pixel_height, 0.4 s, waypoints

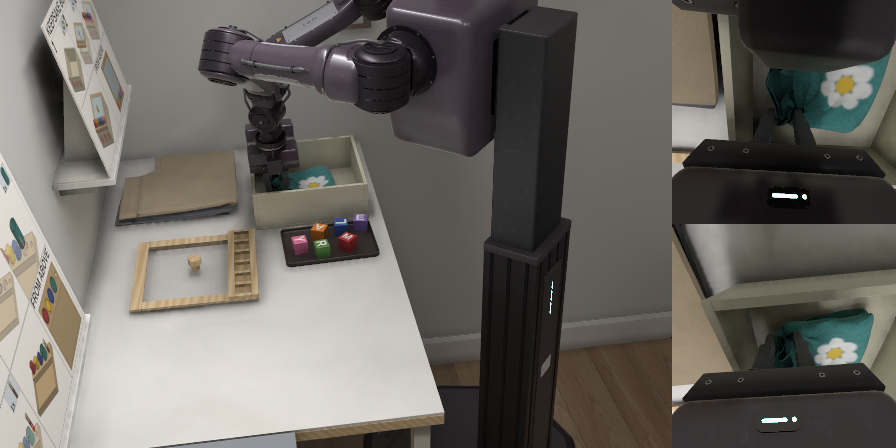R -198 1047 1959, 5 99 -10, 99 -4 13, 26. L -185 1046 1860, 2 99 11, 99 -4 13, 26. Base. Camera 1096, -3 52 85, 100 5 0

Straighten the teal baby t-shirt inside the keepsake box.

R277136140499500504500 L280155140499500504500 B500500500
